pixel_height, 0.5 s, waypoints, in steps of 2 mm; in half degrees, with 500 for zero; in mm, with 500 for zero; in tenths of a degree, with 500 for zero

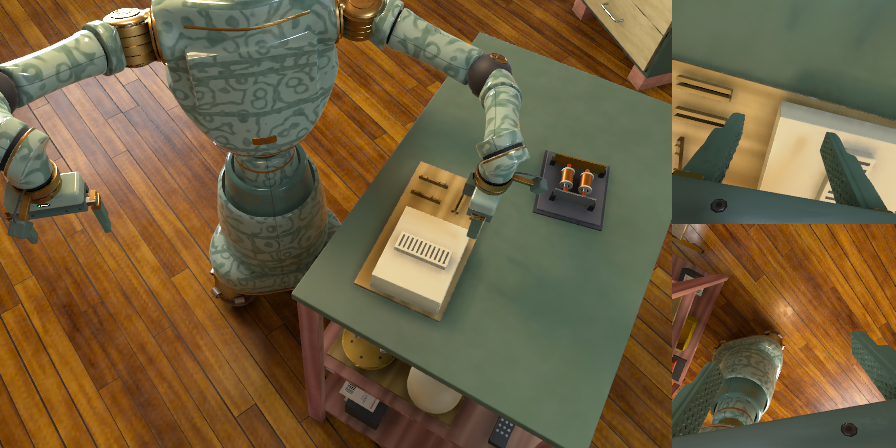R -443 864 551, 0 100 0, -98 0 -19, 110. L 296 1017 679, 0 100 -1, -41 0 -91, 67. Base. Camera 2014, 1 84 55, 100 -1 0

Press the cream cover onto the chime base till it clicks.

R069229575500500500500 L427237500500504501500 B500500500
